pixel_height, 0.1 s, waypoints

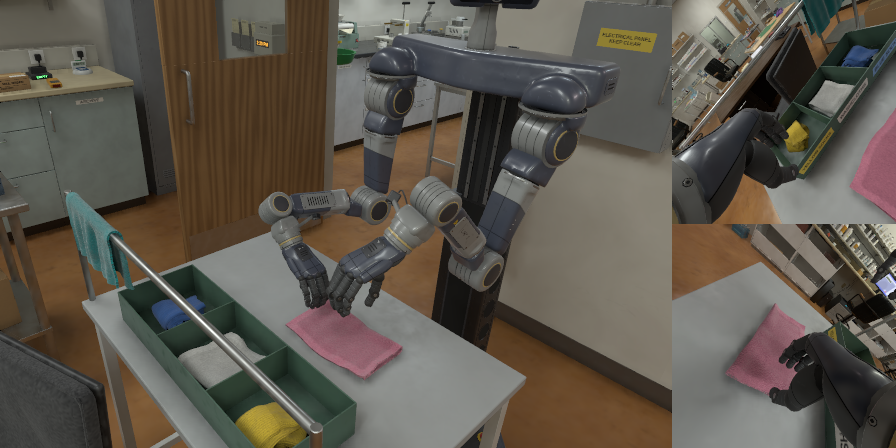R -29 731 1009, 6 100 -6, 67 -9 -74, 41, tips 15 19 125, 21 75 126, 4 75 126, -13 76 122, -27 77 109. L 54 550 748, -9 100 -3, 95 9 31, 43, tips 15 -18 124, 21 -76 125, 4 -76 125, -12 -76 122, -27 -78 109. Base. Camera 794, 2 46 89, 100 -4 0

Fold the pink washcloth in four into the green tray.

R313307027500501500499t500500500i500500500m500500500r500500500l500500500 L353301243500500500499t500500500i500500500r500500500l500500500 B500500500
